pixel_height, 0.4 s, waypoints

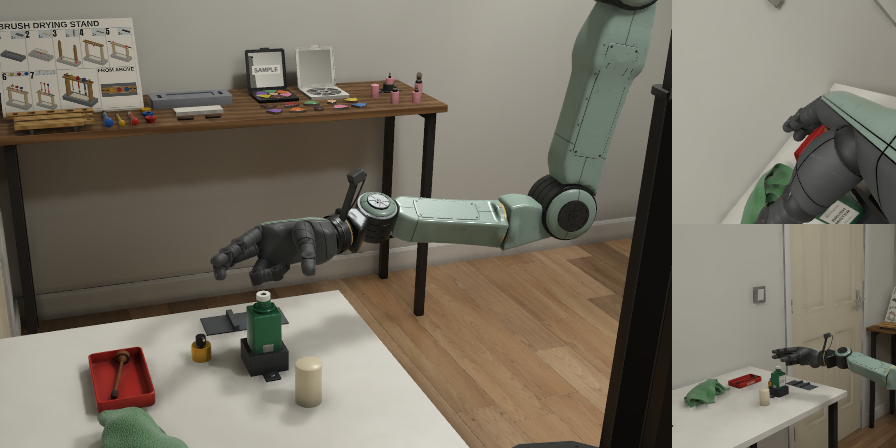R -97 524 1149, -22 6 -97, -97 9 22, 115, tips 19 -13 147, 30 126 149, 8 124 150, -13 48 79. Camera 685, 1 37 93, 100 -2 0

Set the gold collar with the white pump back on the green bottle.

R247267161518490506480t500511501i500485501m500484500r500500500
